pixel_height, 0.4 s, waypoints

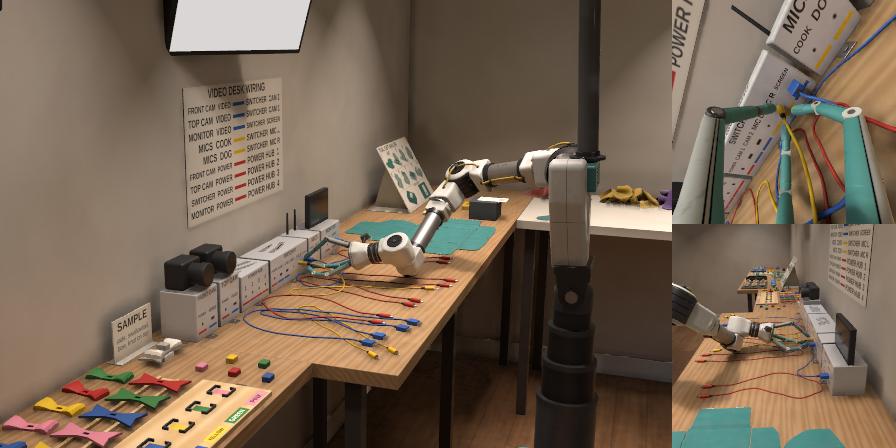R -80 676 2431, -91 24 34, 23 97 -9, 26, tips 0 -21 198, 16 10 193, -15 13 191. Base. Camera 717, 0 22 98, 100 0 0

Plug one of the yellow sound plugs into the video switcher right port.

R308262041500500500514t500480502i502499506m498497508
